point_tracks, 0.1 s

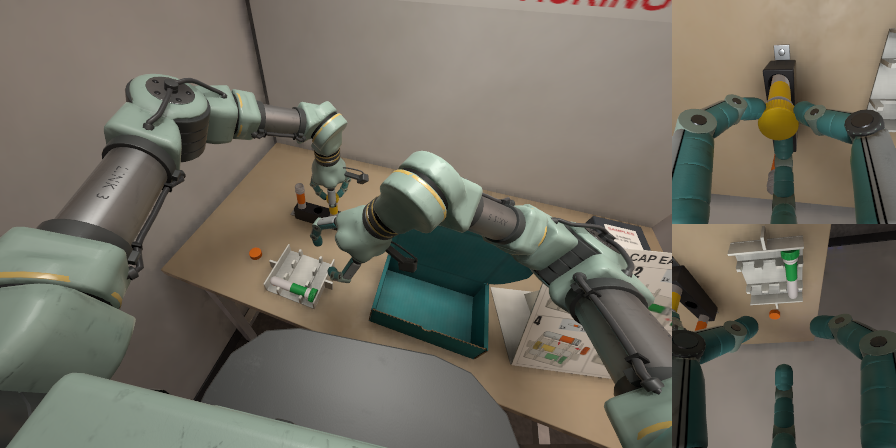R -4 54 507, -44 38 81, -78 28 -56, 52, tips 0 -34 147, 29 17 147, -30 17 147. L -12 -72 748, 5 55 84, 10 83 -55, 28, tips 0 18 145, 22 -14 146, -19 -11 146. Base. Camera 665, 0 -64 -77
0: (366.8, 228.1, 0.409)
1: (347.1, 245.2, 0.527)
2: (317.3, 258.1, 0.487)
3: (0.000, -0.034, 0.147)
4: (0.029, 0.017, 0.147)
5: (-0.030, 0.017, 0.147)
10: (327.7, 166.3, 0.647)
11: (331.6, 204.0, 0.735)
12: (330.1, 190.8, 0.761)
13: (0.000, 0.018, 0.145)
14: (0.022, -0.014, 0.146)
15: (-0.019, -0.011, 0.146)
base: (0.000, 0.000, 0.000)

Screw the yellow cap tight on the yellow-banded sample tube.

0: (366.5, 228.4, 0.408)
1: (346.9, 245.5, 0.526)
2: (317.1, 258.3, 0.486)
10: (328.0, 165.2, 0.649)
11: (330.9, 201.3, 0.739)
12: (330.7, 192.2, 0.757)
13: (0.001, 0.001, 0.136)
14: (-0.008, 0.005, 0.127)
15: (0.006, 0.007, 0.128)
